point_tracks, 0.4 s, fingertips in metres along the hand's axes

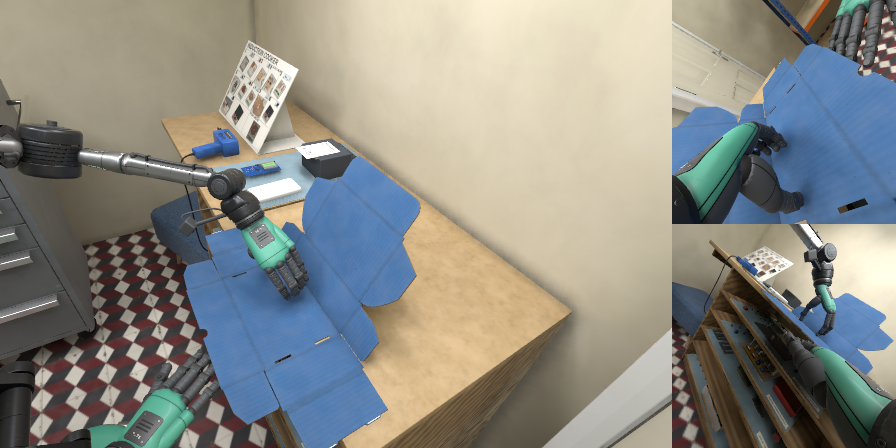R -261 321 597, 8 47 88, 35 -84 42, 28, tips 56 104 74, 27 141 100, 4 153 102, -17 143 99, -40 122 85. L -120 117 730, 17 68 72, -60 -51 62, 70, tips 14 -4 124, 21 -88 126, 4 -89 126, -12 -90 122, -28 -92 108. Base. Camera 1366, 7 -79 -61
0: (140.6, 412.5, 0.492)
1: (173.0, 427.8, 0.587)
2: (188.1, 397.6, 0.607)
3 thumb: (0.056, 0.104, 0.074)
4 index: (0.027, 0.141, 0.100)
5 middle: (0.004, 0.153, 0.102)
6 ring: (-0.017, 0.143, 0.099)
7 little: (-0.040, 0.122, 0.085)
10: (258.4, 242.4, 0.644)
11: (266.8, 266.8, 0.758)
12: (288.4, 293.1, 0.702)
13 thumb: (0.014, -0.004, 0.124)
14 index: (0.021, -0.088, 0.126)
15 middle: (0.004, -0.089, 0.126)
16 ring: (-0.012, -0.090, 0.122)
17 little: (-0.028, -0.092, 0.108)
base: (0.000, 0.000, 0.000)

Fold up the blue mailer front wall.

0: (138.4, 396.1, 0.473)
1: (169.4, 418.9, 0.564)
2: (186.0, 387.9, 0.587)
3 thumb: (0.056, 0.105, 0.074)
4 index: (0.026, 0.144, 0.097)
6 ring: (-0.018, 0.146, 0.096)
10: (259.7, 248.0, 0.655)
11: (267.1, 271.1, 0.769)
12: (288.5, 297.7, 0.713)
13 thumb: (0.017, -0.006, 0.125)
14 index: (0.022, -0.093, 0.125)
15 middle: (0.004, -0.090, 0.125)
17 little: (-0.028, -0.092, 0.109)
